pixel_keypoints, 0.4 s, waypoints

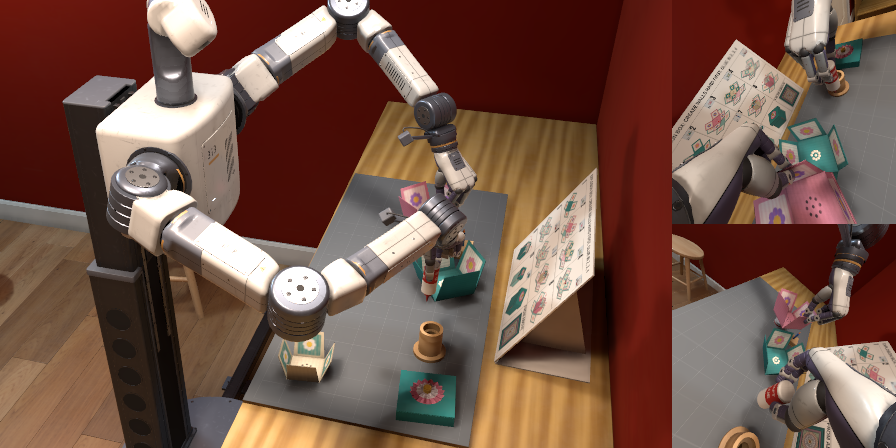R 197 93 1579, -2 83 56, 25 -54 80, 24, tips 16 26 124, 23 66 125, 7 66 126, -10 43 56, -22 42 51. L 248 -35 1738, -11 75 65, -62 -56 55, 0, tips 15 -38 124, 17 -49 125, 7 -45 62, -10 -43 56, -22 -42 51. Base. Camera 1123, 1 -83 -55

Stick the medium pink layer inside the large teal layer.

R599494500593572503596559497t501511497i499494499m500494498r500499500l501500500 L636452452623512455628520454t502488496i501506498m500500500r500500500l500500500 B500500500
